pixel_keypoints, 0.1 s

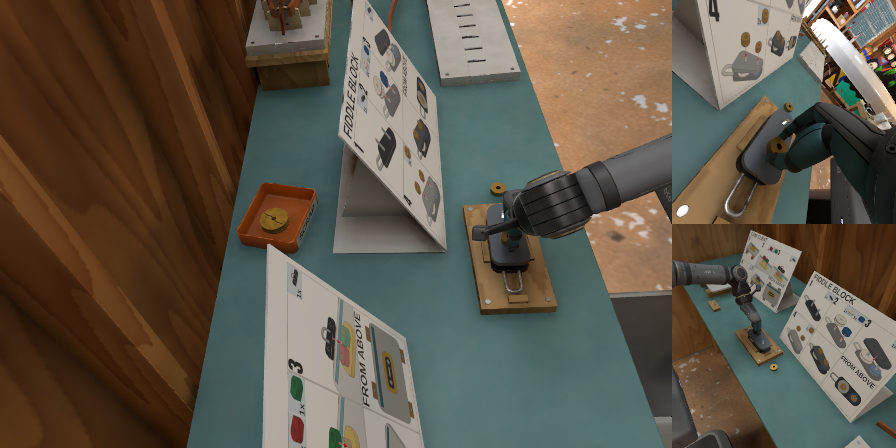R 266 18 811, 11 64 76, 10 -77 64, 13, tips 12 21 105, 13 55 105, 6 38 52. Base. Camera 724, -12 -64 -76

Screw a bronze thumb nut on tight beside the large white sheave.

R684436502668523509676512494t502515497i501491497m500500500 B500500500
